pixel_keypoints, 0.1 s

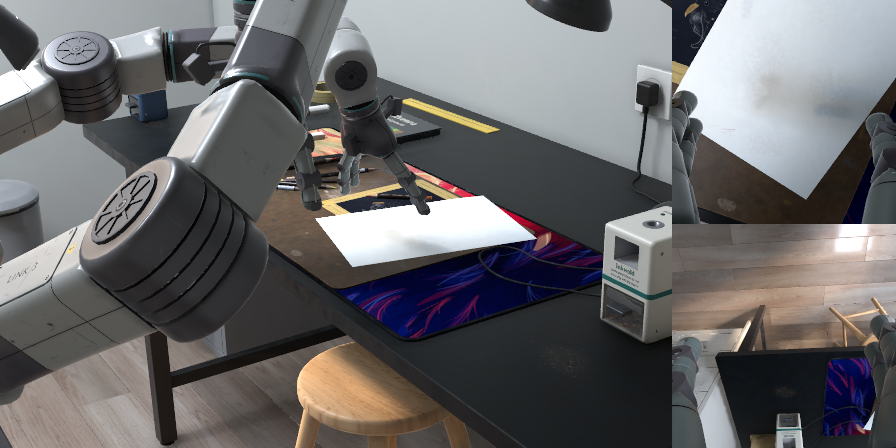R -60 -50 1110, 4 93 37, -50 -30 81, 126, tips 0 -75 146, 12 74 147, -12 74 147. L 74 -46 1719, 25 76 60, 73 26 -63, 126, tips 0 75 145, 12 -74 147, -12 -74 147. Camera 674, -4 -93 -37

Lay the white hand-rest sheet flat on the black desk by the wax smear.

R432246500474454500407396500 L529360500
